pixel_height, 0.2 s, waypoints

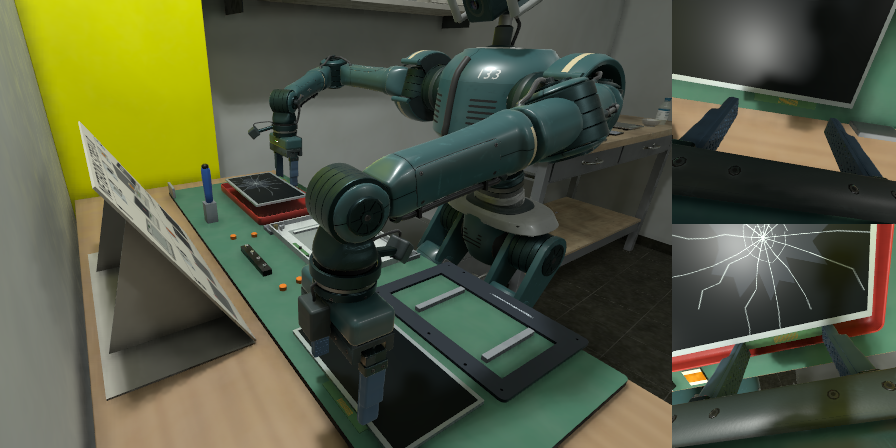R -134 336 1057, 0 100 0, -54 0 84, 79. L 13 334 327, 0 100 1, 49 1 -87, 96. Base. Camera 392, 1 41 91, 100 -2 0

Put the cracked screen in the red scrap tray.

R286178054499500501490 L339379054499494500500 B500500500
